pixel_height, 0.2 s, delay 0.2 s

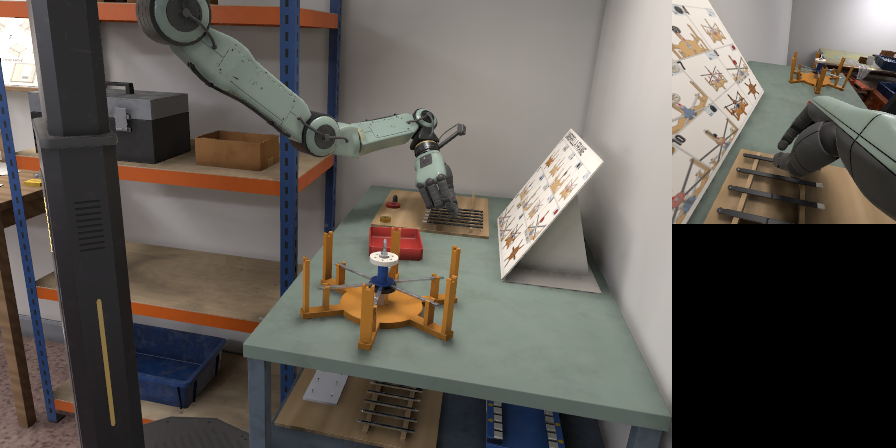R 309 409 1343, 45 87 -21, -38 -2 -92, 0, tips 19 43 148, 22 69 150, 8 52 89, -13 48 79. Base. Camera 470, 1 32 95, 100 -3 0

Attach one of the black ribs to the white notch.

R452210059t500500500i500500500m500500501r500500500 B500500500
